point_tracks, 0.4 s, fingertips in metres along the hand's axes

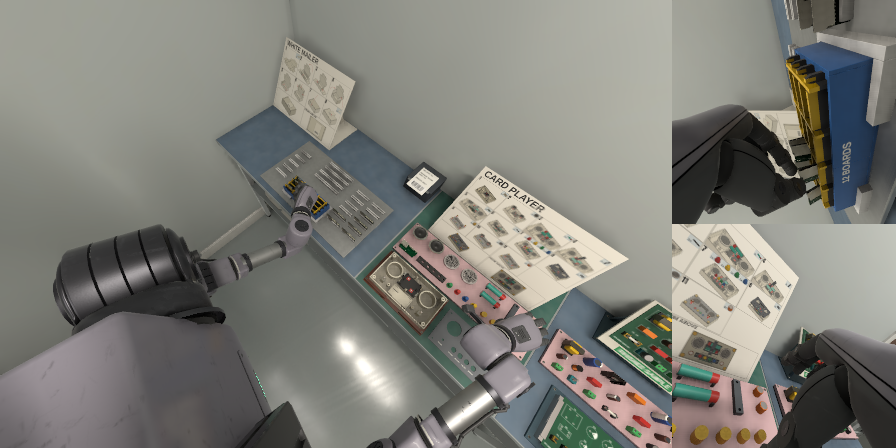R 488 284 674, 39 37 84, 89 -40 -24, 96, tips 15 -12 123, 26 105 124, 5 106 125, -16 106 122, -40 102 103. L -145 -125 911, -58 -49 65, -76 62 -21, 0, tips 22 -36 124, 21 -57 125, 5 -36 73, -11 -33 67, -26 -32 63. Base. Camera 869, 0 -43 -90
0: (520.1, 323.6, 0.572)
1: (487.5, 330.1, 0.688)
2: (531.3, 317.9, 0.660)
3 thumb: (0.015, -0.012, 0.123)
4 index: (0.026, 0.105, 0.124)
5 middle: (0.005, 0.106, 0.125)
6 ring: (-0.016, 0.106, 0.122)
7 little: (-0.040, 0.102, 0.103)
10: (313.3, 203.8, 0.832)
11: (294.6, 191.6, 0.908)
12: (298.8, 188.5, 0.913)
13 thumb: (0.022, -0.036, 0.124)
14 index: (0.021, -0.057, 0.125)
15 middle: (0.005, -0.036, 0.073)
16 ring: (-0.011, -0.033, 0.067)
17 little: (-0.026, -0.032, 0.063)
base: (0.000, 0.000, 0.000)

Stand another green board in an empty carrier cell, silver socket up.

0: (520.0, 323.5, 0.573)
1: (487.5, 330.1, 0.688)
2: (531.3, 317.8, 0.660)
10: (318.0, 195.8, 0.793)
11: (301.6, 191.1, 0.889)
12: (305.7, 187.9, 0.894)
14 index: (0.022, -0.057, 0.125)
15 middle: (0.005, -0.035, 0.073)
16 ring: (-0.011, -0.032, 0.067)
17 little: (-0.025, -0.032, 0.062)
